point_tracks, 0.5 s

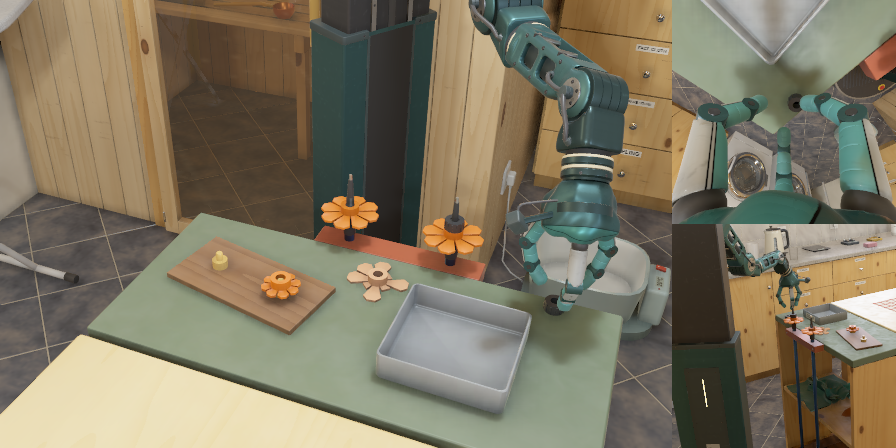R 296 79 1004, -1 82 57, 16 -56 81, 45, tips 0 -31 153, 27 15 152, -27 15 152. Base. Camera 1576, 1 -82 -57
0: (580.0, 206.6, 0.936)
1: (564.5, 299.6, 0.978)
2: (560.5, 268.3, 1.031)
3: (0.000, -0.031, 0.153)
4: (0.027, 0.015, 0.152)
5: (-0.027, 0.015, 0.152)
base: (0.000, 0.000, 0.000)

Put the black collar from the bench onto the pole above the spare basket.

0: (575.2, 209.3, 0.961)
1: (560.6, 299.9, 1.003)
2: (556.5, 269.5, 1.055)
4: (0.026, 0.016, 0.152)
5: (-0.027, 0.016, 0.152)
